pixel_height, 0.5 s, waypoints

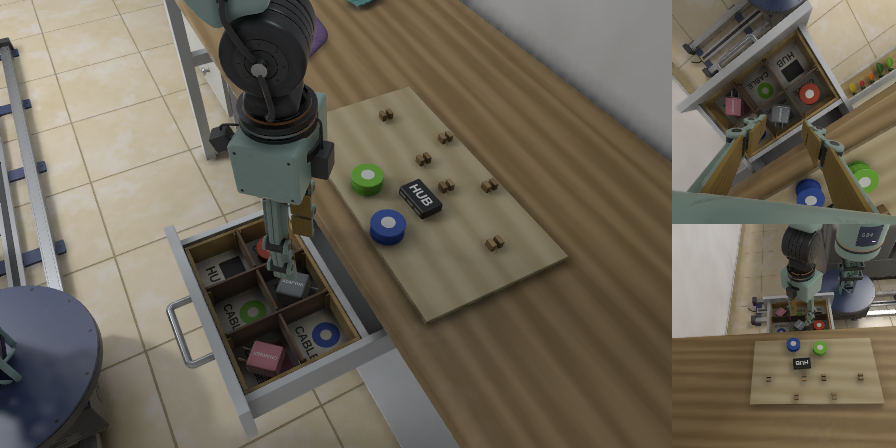R -60 621 460, 1 100 0, 27 0 96, 71. Base. Camera 755, 0 78 63, 100 0 0

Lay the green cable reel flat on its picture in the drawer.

R336178199501502501504 B500500500
